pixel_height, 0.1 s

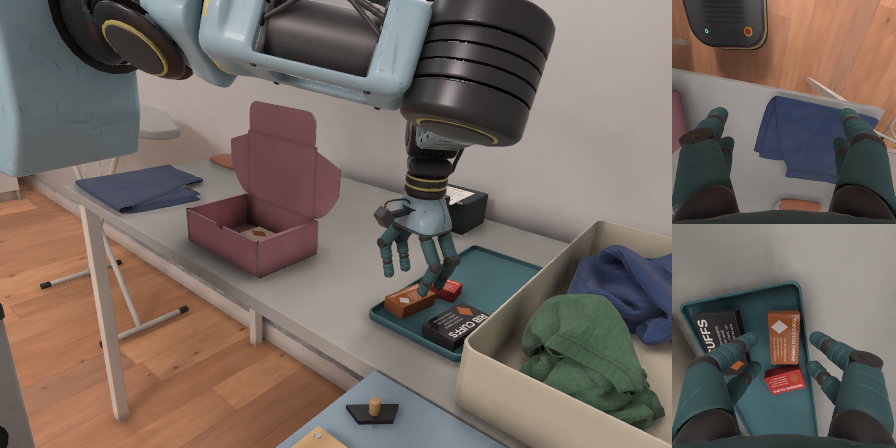R 138 343 650, -1 100 0, -62 0 78, 53, tips 18 -35 131, 19 35 131, -19 35 131, -19 -35 131. L -486 238 999, 0 100 2, -86 -1 52, 112, tips 19 66 131, 19 -67 131, -19 -67 131, -19 66 131. Base. Camera 404, 2 38 93, 100 -5 0

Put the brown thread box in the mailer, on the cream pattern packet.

R411289034500500500501t500501500i500500500m500500500 L101140166t500500500i500500500m500500500r500500500 B500500500
